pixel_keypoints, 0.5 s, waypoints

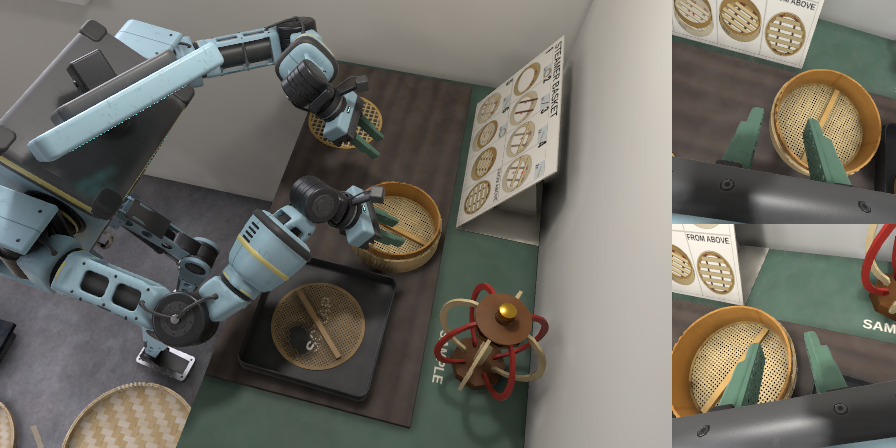R 117 15 1148, 75 28 60, 18 79 -59, 40. L 84 -172 1239, 70 51 50, -22 82 -53, 40. Base. Camera 1139, 0 -55 -83

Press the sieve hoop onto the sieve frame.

R509477490550487491557522491 L499330501535394502540367499
